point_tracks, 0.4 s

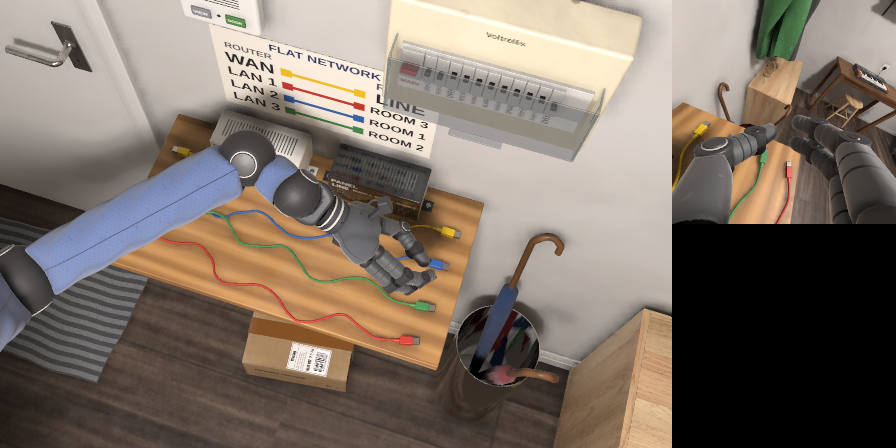R 144 75 1331, 79 47 40, -10 74 -67, 18, tips 0 -21 177, 15 19 178, -15 19 178. Base. Camera 1432, 0 -40 -91
0: (364.9, 234.2, 1.283)
1: (419.0, 258.3, 1.343)
2: (418.3, 275.3, 1.318)
3: (0.000, -0.021, 0.177)
4: (0.015, 0.019, 0.178)
5: (-0.015, 0.019, 0.178)
base: (0.000, 0.000, 0.000)

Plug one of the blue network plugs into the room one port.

0: (367.3, 230.1, 1.294)
1: (420.8, 254.3, 1.355)
2: (420.2, 271.0, 1.330)
